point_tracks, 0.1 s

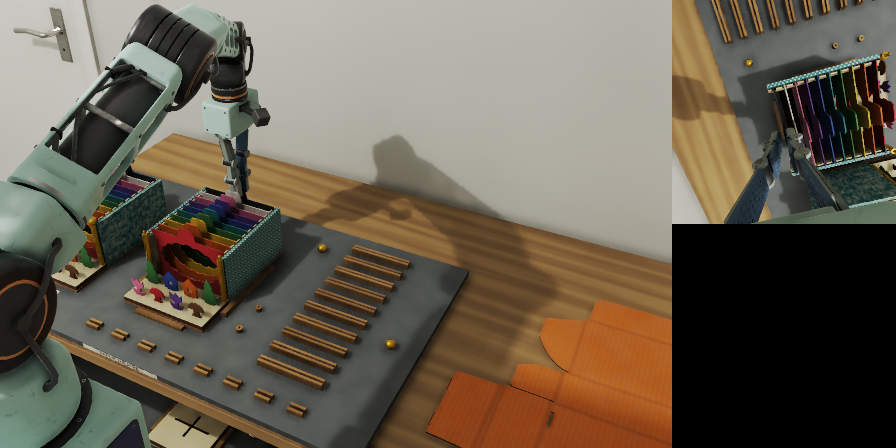R -187 -77 1302, 0 82 57, -46 50 -73, 12. Base. Camera 1620, 0 -83 -56
0: (232.1, 126.2, 1.234)
1: (242.3, 178.9, 1.313)
2: (232.9, 186.6, 1.290)
base: (0.000, 0.000, 0.000)

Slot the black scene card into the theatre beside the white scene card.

0: (231.9, 114.9, 1.220)
1: (242.2, 168.8, 1.300)
2: (232.8, 176.4, 1.276)
